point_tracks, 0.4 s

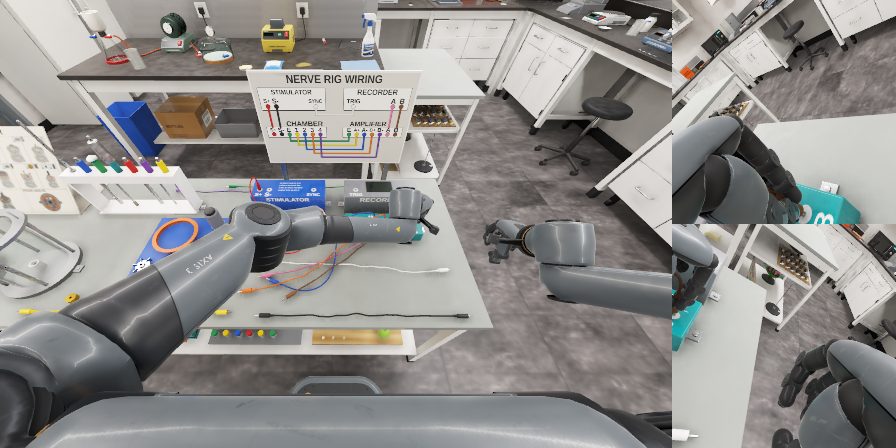R 402 69 608, 0 62 78, 34 -73 59, 9, tips 18 29 107, 26 64 109, 6 44 75, -13 40 67. L 262 -14 754, 8 51 86, -65 68 -34, 0, tips 15 -39 123, 24 -49 124, 6 -58 125, -14 -43 56. Base. Head 0 52. Camera 663, 0 -62 -79
0: (516.8, 220.3, 0.514)
1: (489.0, 253.9, 0.599)
2: (488.5, 245.0, 0.616)
3: (0.018, 0.029, 0.107)
4: (0.026, 0.064, 0.109)
5: (0.006, 0.044, 0.075)
6: (-0.013, 0.040, 0.067)
10: (425.0, 196.2, 0.651)
11: (414.1, 220.8, 0.751)
12: (417.3, 216.7, 0.757)
13: (0.015, -0.039, 0.123)
14: (0.024, -0.049, 0.124)
15: (0.006, -0.058, 0.125)
16: (-0.014, -0.043, 0.056)
base: (0.000, 0.000, 0.000)
head: (0.000, 0.907)

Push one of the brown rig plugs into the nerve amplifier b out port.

0: (516.8, 220.2, 0.515)
1: (489.0, 253.8, 0.600)
2: (488.5, 245.0, 0.617)
3: (0.017, 0.029, 0.107)
4: (0.026, 0.065, 0.109)
10: (424.5, 196.9, 0.654)
11: (413.7, 221.4, 0.753)
12: (417.0, 217.3, 0.760)
13: (0.020, -0.066, 0.111)
14: (0.023, -0.037, 0.118)
15: (0.006, -0.041, 0.116)
16: (-0.013, -0.043, 0.056)
base: (0.000, 0.000, -0.001)
